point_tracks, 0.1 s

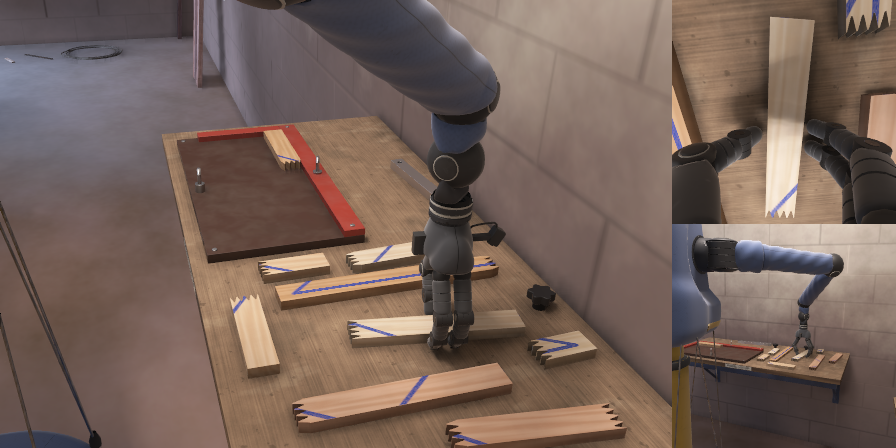R 155 147 1062, -2 89 46, 13 46 -88, 56, tips 0 -40 176, 15 39 178, -15 39 178. Base. Camera 1475, 2 -88 -48
0: (444.8, 251.2, 1.006)
1: (431.0, 305.6, 1.095)
2: (444.0, 335.0, 1.028)
3: (0.000, -0.040, 0.176)
4: (0.015, 0.039, 0.178)
5: (-0.015, 0.039, 0.178)
base: (0.000, 0.000, 0.000)

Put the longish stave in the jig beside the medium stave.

0: (444.8, 251.1, 1.006)
1: (432.6, 309.0, 1.087)
2: (442.4, 331.0, 1.037)
3: (0.000, -0.031, 0.176)
4: (0.015, 0.030, 0.178)
5: (-0.015, 0.030, 0.178)
